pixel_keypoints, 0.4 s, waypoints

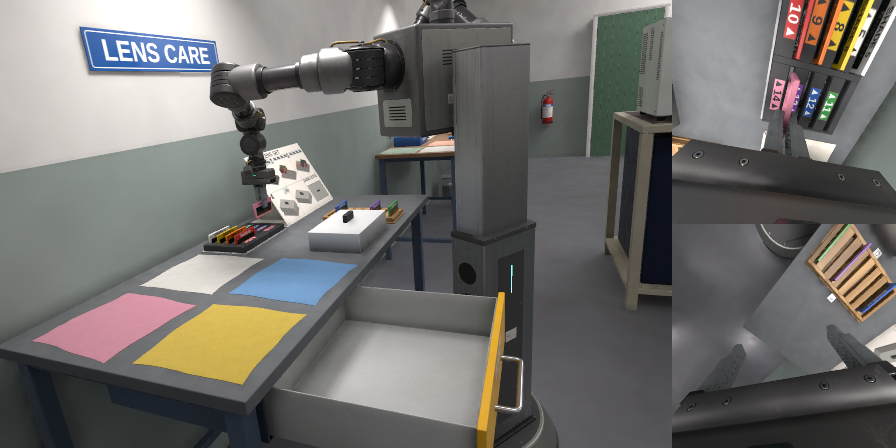R 252 -351 1712, 11 95 28, -85 23 -47, 110. L -254 -69 1529, 11 96 27, -91 -1 41, 5. Base. Camera 1288, -10 -96 -28

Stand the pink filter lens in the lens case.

R561317500576361500550368499 L422434506425484505429484508 B500500500
